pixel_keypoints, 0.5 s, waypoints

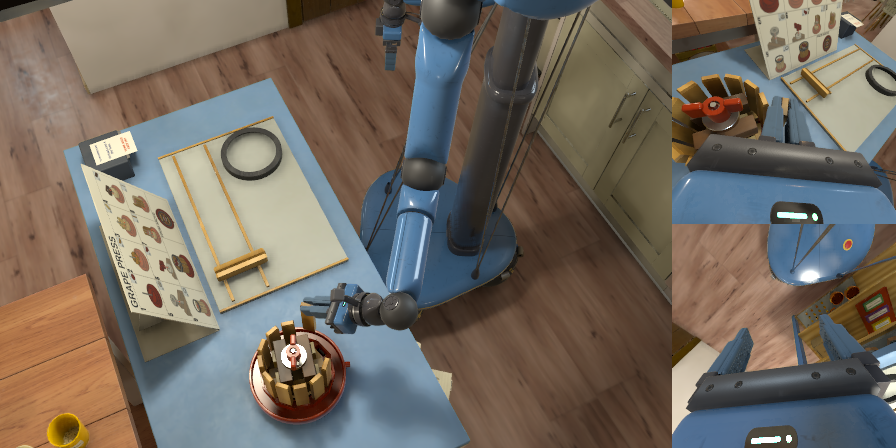R 156 -490 1966, 2 51 86, -7 86 -51, 94. L -58 179 1485, -82 3 58, 31 -82 48, 10. Base. Camera 2355, -2 -51 -86

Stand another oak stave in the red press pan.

R555196500 L518628502474620500470632503 B500500500
